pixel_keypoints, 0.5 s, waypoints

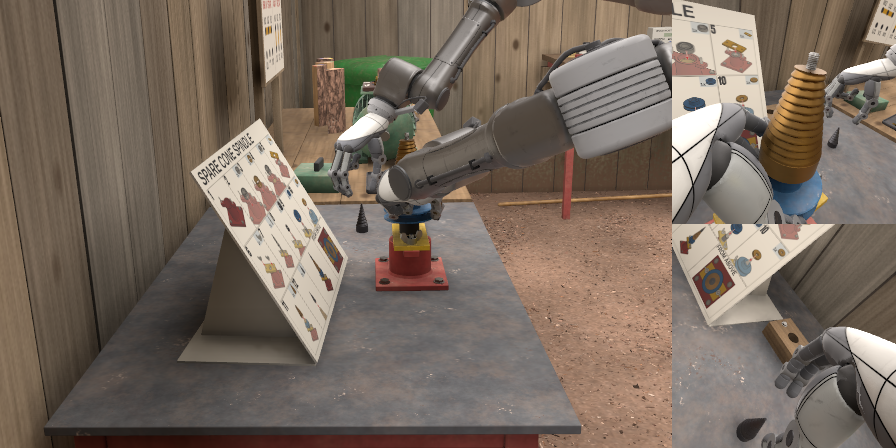R 50 -75 1563, 4 96 29, -89 17 -43, 46, tips 13 19 134, 25 82 135, 7 82 135, -11 43 71. L 131 -26 1295, 27 46 84, 92 15 -37, 42, tips 13 -13 133, 26 -96 135, 7 -49 67, -11 -47 60. Base. Camera 474, -3 -96 -29

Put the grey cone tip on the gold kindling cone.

R522362501538445502508453500t500500500i500500500m500500500r500500500 L562420500590478502563473498t492451484i495558482r500500500 B500500500
